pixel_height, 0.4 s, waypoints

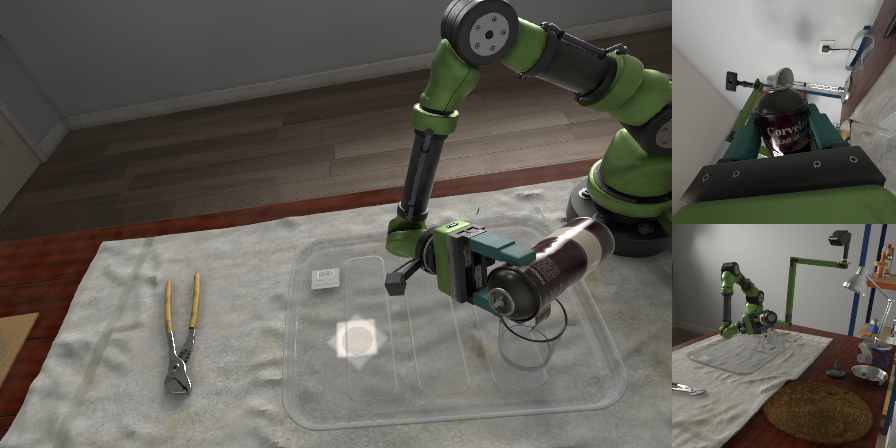R 137 436 307, 53 -35 -77, 0 91 -42, 64. Camera 615, -13 69 71, 98 18 0

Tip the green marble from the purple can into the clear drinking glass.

R519283180497500503490
